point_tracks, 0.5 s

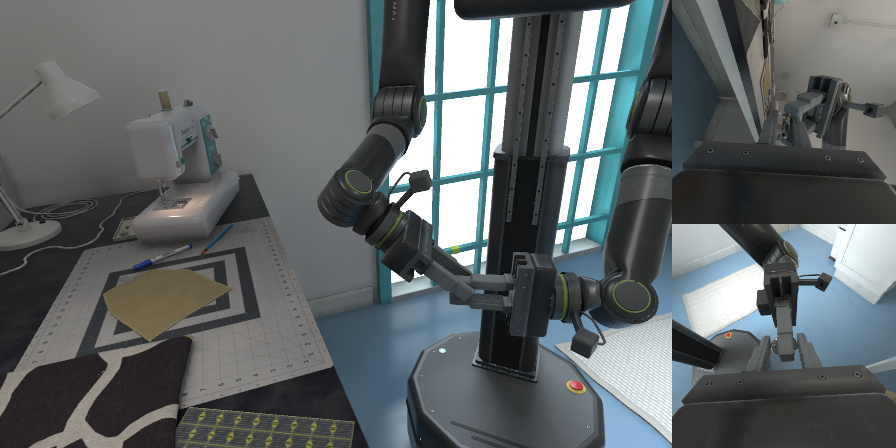R 183 84 597, 81 58 6, -23 41 -88, 37. L 179 97 601, -97 -3 24, -7 -91 -40, 18. Camera 1193, -7 -91 -41
0: (395.0, 232.9, 0.590)
1: (460.6, 270.9, 0.622)
2: (462.2, 292.0, 0.572)
10: (547.0, 295.2, 0.573)
11: (457.9, 278.2, 0.593)
12: (456.6, 300.0, 0.609)

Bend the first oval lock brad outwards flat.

0: (395.3, 232.6, 0.592)
1: (461.2, 276.3, 0.609)
2: (461.8, 283.7, 0.591)
10: (548.0, 298.1, 0.567)
11: (457.8, 284.1, 0.589)
12: (456.8, 300.2, 0.600)
